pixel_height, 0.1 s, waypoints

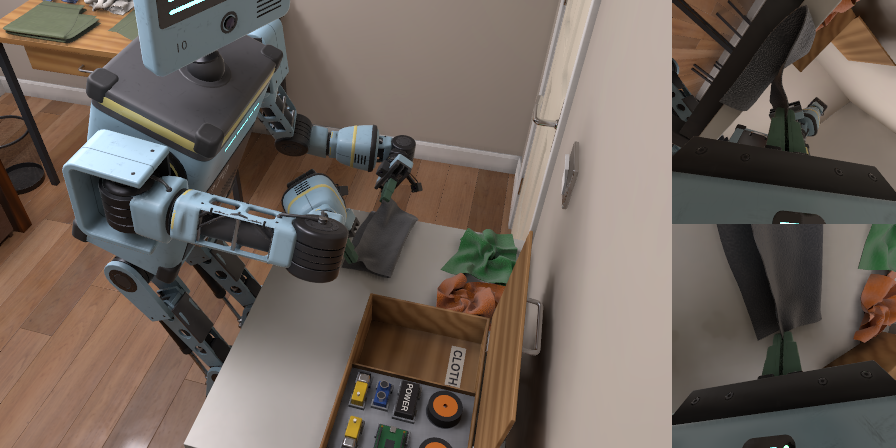R 17 1053 1002, 45 88 -13, 85 -47 -25, 2. L 109 1053 1208, -28 0 -96, 49 -86 -14, 2. Base. Camera 1096, -1 69 73, 100 2 0

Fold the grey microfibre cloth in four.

R348257036499500498498 L383199036499500494498 B500500500
